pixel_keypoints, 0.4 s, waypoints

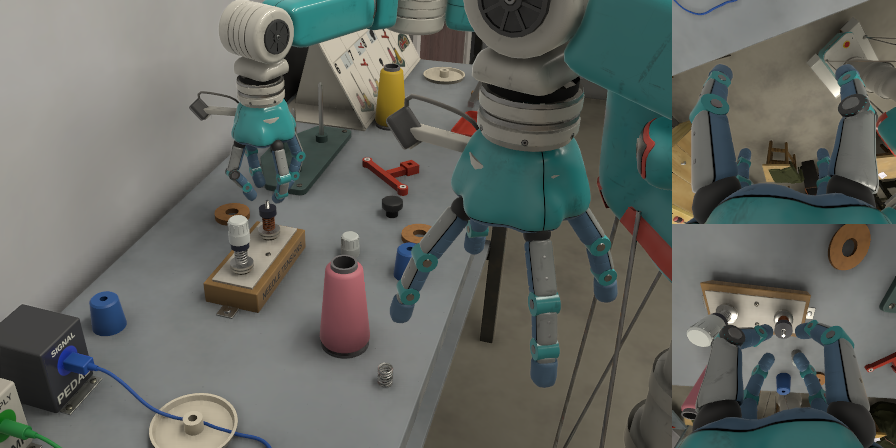R -92 -51 1008, 2 85 53, 85 -29 43, 37, tips 0 -25 123, 26 0 123, 0 25 123, -25 0 123. L 118 51 516, 2 85 52, -13 -52 85, 126, tips 0 73 123, 73 0 123, 0 -73 123, -73 0 123. Base. Camera 599, -1 -85 -52

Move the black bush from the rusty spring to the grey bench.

R426352517412479517449464515t500500500i500500500m500500500r500500500 L688373500637523500705714500
